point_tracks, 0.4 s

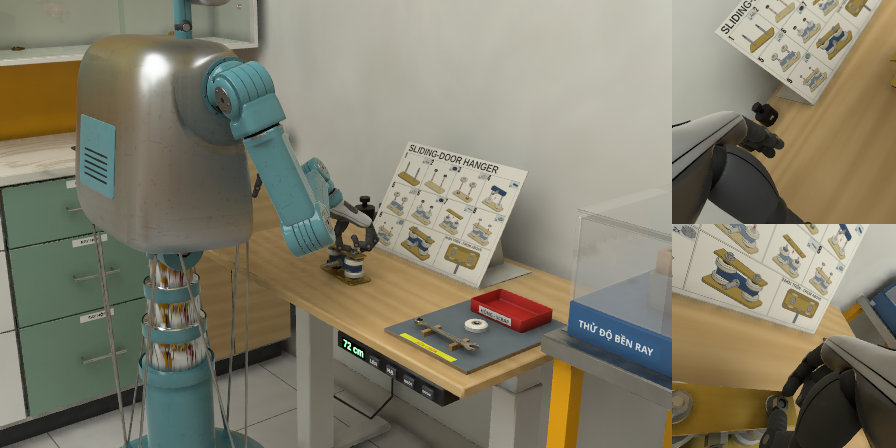R 47 72 2006, 0 95 32, 100 3 -7, 9, tips 17 30 107, 18 64 108, 7 43 74. L -161 -87 2255, 0 95 31, -96 9 -27, 96, tips 15 12 123, 21 -106 124, 4 -106 125. Base. Camera 749, 0 -95 -31
0: (355.4, 205.0, 1.968)
1: (348.8, 252.7, 2.007)
2: (360.8, 253.1, 2.005)
3: (0.017, 0.030, 0.107)
4: (0.018, 0.064, 0.108)
5: (0.007, 0.043, 0.074)
10: (274.4, 147.1, 2.218)
11: (254.2, 192.4, 2.240)
12: (296.3, 189.1, 2.271)
13: (0.015, 0.012, 0.123)
14: (0.021, -0.106, 0.124)
15: (0.004, -0.106, 0.125)
base: (0.000, 0.000, 0.000)

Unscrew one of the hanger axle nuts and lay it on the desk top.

0: (354.3, 205.0, 1.970)
1: (348.0, 252.7, 2.009)
2: (359.5, 253.5, 2.003)
3: (0.018, 0.031, 0.107)
4: (0.018, 0.063, 0.107)
10: (274.4, 147.2, 2.219)
11: (254.2, 192.5, 2.240)
12: (296.3, 189.2, 2.271)
